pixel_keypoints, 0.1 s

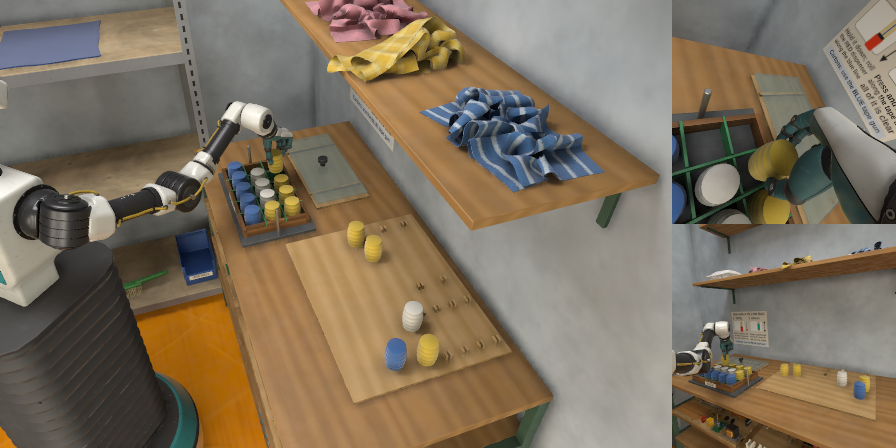R -193 -221 1770, 0 76 65, 43 -59 68, 44, tips 15 15 124, 24 75 125, 6 72 125, -10 43 56, -22 42 51. Base. Camera 1116, 0 -76 -65

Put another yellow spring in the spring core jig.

R437352503436406505444395499t501516498i499491498m500492498r500500500l500500500 B500500500
